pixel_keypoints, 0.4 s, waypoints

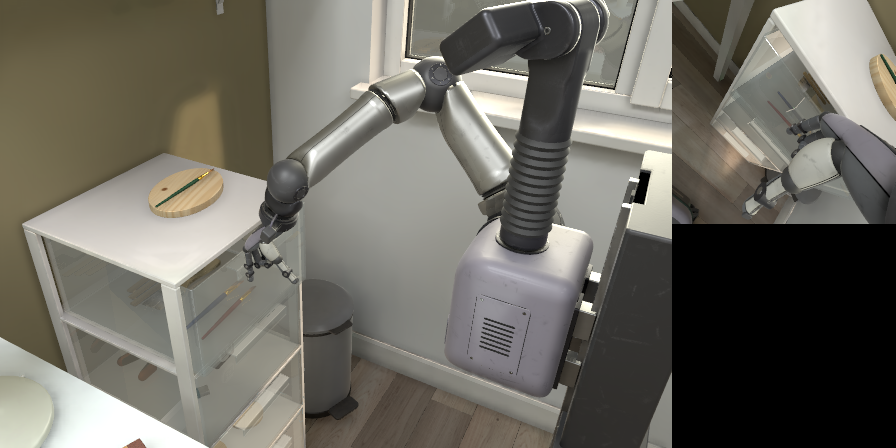R -115 96 1043, 27 89 36, -83 2 55, 61, tips 13 -11 103, 13 90 103, 5 36 62, -8 33 56. Camera 802, 1 -86 -51

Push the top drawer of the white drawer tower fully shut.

R402484511442575510405572512t500500501i500502499m500500500r500500499
